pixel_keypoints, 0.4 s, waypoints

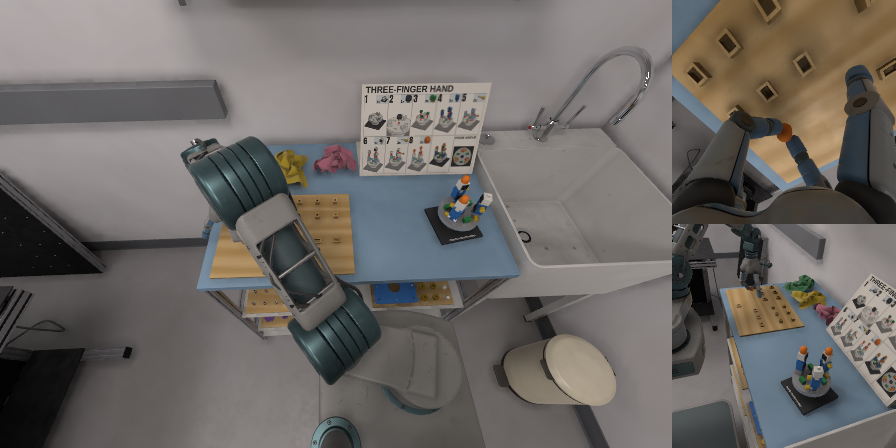R -282 17 798, 0 55 84, 18 82 -54, 14, tips 0 -16 156, 106 0 152, 0 17 156, -105 0 153. Base. Head -2 57. Camera 731, 0 -55 -83

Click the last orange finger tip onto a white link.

R429447470439484468438492477t500516491i492500505m500474484r504500502 B500500500 E499499
